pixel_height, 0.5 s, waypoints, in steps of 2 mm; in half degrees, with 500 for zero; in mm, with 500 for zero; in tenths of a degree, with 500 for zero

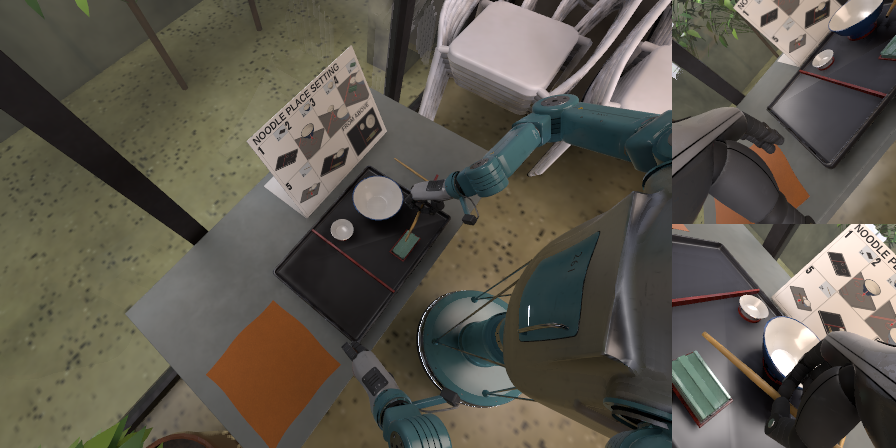R 182 788 379, -2 100 -6, -91 1 40, 0, tips 18 37 106, 19 53 108, 6 45 62. L 28 726 -17, 0 100 0, 64 0 -77, 96, tips 15 12 123, 21 -106 124, 4 -106 125. Base. Camera 1681, -6 91 40, 100 6 0

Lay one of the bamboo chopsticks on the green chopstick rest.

R403236438500539501501t502513493i503486490m500500500 L370369477500500500500 B500500500
